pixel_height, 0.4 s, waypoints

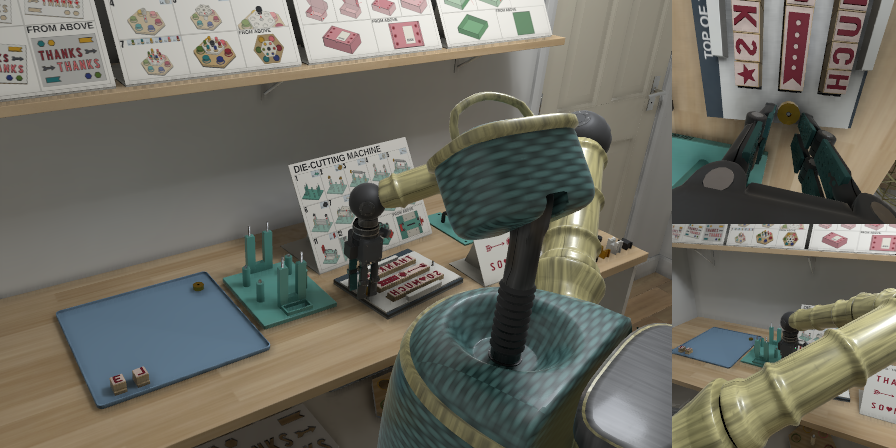R 91 865 1379, 0 100 1, 47 1 -88, 32. Camera 914, 1 45 89, 100 -3 0

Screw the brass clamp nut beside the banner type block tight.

R361285048500510500468
